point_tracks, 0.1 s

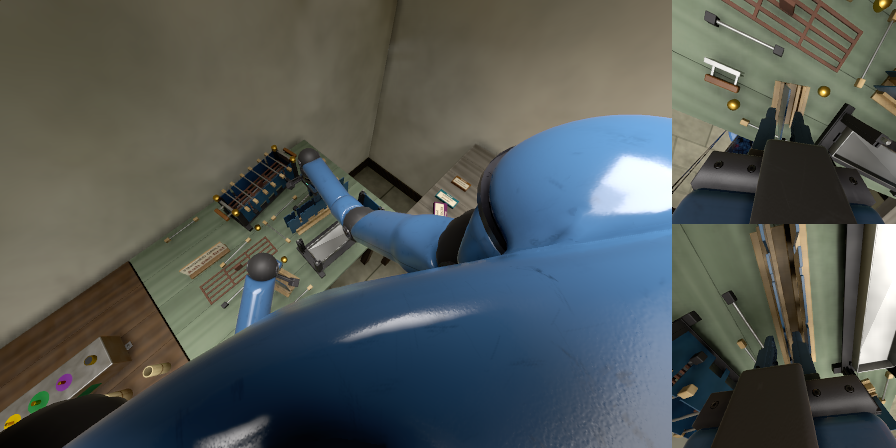R -92 -122 963, 0 44 90, 63 70 -34, 25. L -230 185 782, -19 33 92, 48 -79 38, 24. Base. Camera 930, 0 -43 -90
0: (310.9, 177.3, 0.855)
1: (310.5, 191.3, 0.971)
2: (316.7, 198.1, 0.956)
10: (265.8, 271.5, 0.671)
11: (272.8, 270.5, 0.790)
12: (265.2, 281.7, 0.773)
base: (0.000, 0.000, 0.000)

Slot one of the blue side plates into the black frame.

0: (311.6, 181.6, 0.880)
1: (311.1, 194.7, 0.996)
2: (317.1, 201.4, 0.980)
10: (265.8, 271.4, 0.671)
11: (272.8, 270.5, 0.790)
12: (265.2, 281.6, 0.773)
